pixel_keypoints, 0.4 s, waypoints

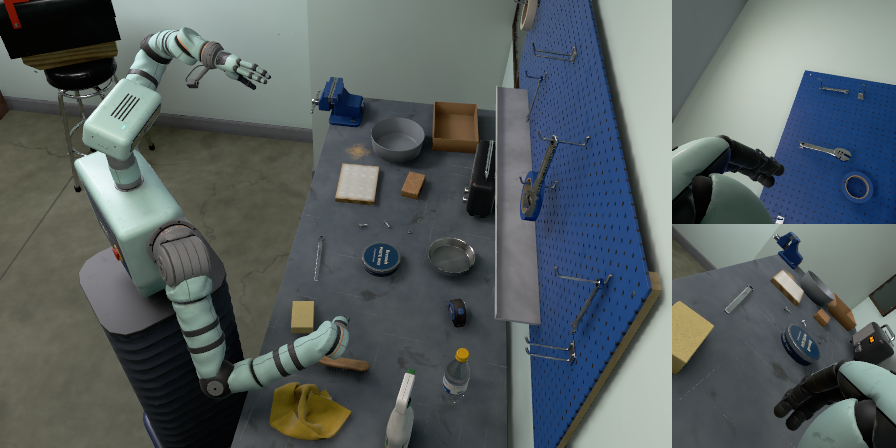R 6 306 1638, 1 62 78, 30 -75 59, 45, tips 12 11 104, 18 68 105, 3 68 105. L -187 -341 1483, 80 47 37, -40 -3 91, 81, tips 13 10 103, 18 -89 104, 3 -90 105. Camera 1537, -1 -69 -73

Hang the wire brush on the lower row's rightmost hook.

R493654532492706525496676528t500500500i500500500 L379246500i500500500m500500500
